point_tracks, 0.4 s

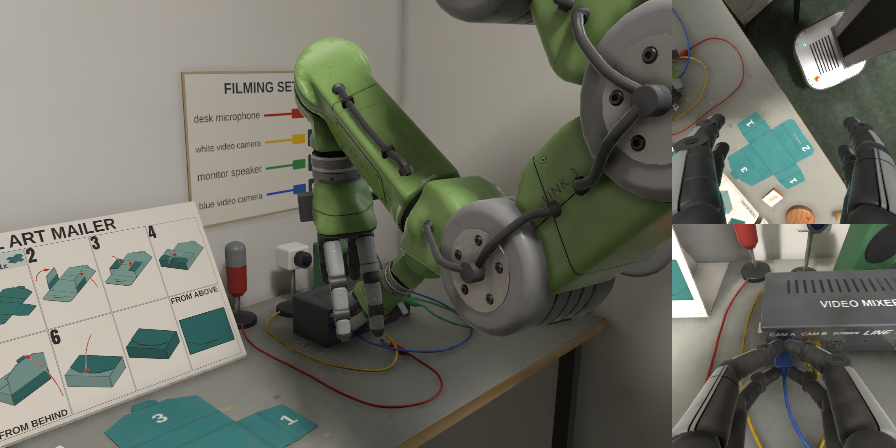R 25 178 1146, -49 55 68, 73 -17 67, 0, tips 19 -6 146, 18 7 146, -18 11 148, -18 -12 148. L 16 87 753, 8 94 33, 14 32 -94, 126, tips 18 74 147, 18 -74 147, -18 -74 147, -18 74 147. Base. Camera 507, 0 -97 -24
0: (384.5, 289.3, 1.065)
1: (344.6, 322.2, 1.139)
2: (352.4, 319.2, 1.153)
3: (0.019, -0.006, 0.146)
4: (0.018, 0.007, 0.146)
5: (-0.018, 0.011, 0.148)
6: (-0.018, -0.012, 0.148)
10: (340.6, 200.4, 0.712)
11: (359.0, 325.0, 0.684)
12: (339.8, 271.9, 0.821)
13: (0.018, 0.074, 0.147)
14: (0.018, -0.074, 0.147)
15: (-0.018, -0.074, 0.147)
16: (-0.018, 0.074, 0.147)
base: (0.000, 0.000, 0.000)

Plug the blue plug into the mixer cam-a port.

0: (383.1, 288.2, 1.067)
1: (342.8, 320.2, 1.142)
2: (350.6, 317.2, 1.155)
3: (0.019, -0.004, 0.145)
4: (0.018, 0.003, 0.144)
5: (-0.018, 0.001, 0.145)
6: (-0.018, -0.002, 0.144)
10: (340.1, 200.6, 0.713)
11: (358.5, 325.1, 0.685)
12: (339.4, 272.0, 0.822)
